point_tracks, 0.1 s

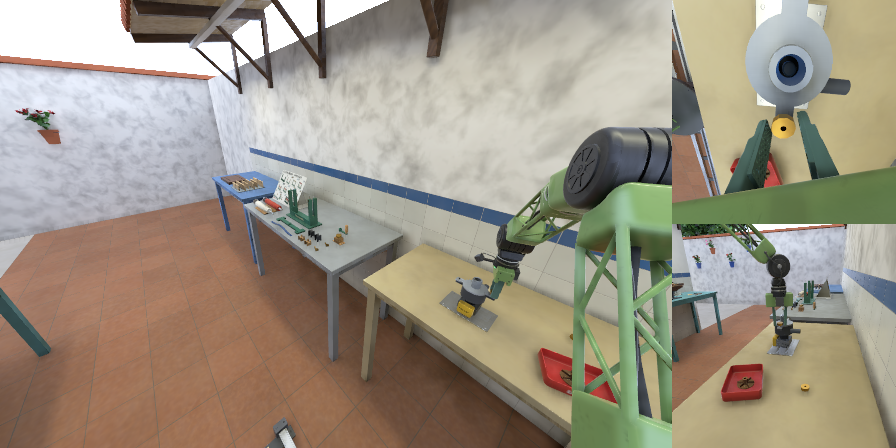R 598 266 851, 0 90 44, 50 -38 78, 34. Base. Camera 740, 0 -90 -43
0: (502.7, 267.3, 0.798)
1: (492.9, 297.6, 0.830)
2: (492.2, 288.7, 0.872)
base: (0.000, 0.000, 0.000)

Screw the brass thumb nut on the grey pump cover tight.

0: (502.8, 267.3, 0.798)
1: (495.9, 298.2, 0.826)
2: (489.3, 288.1, 0.875)
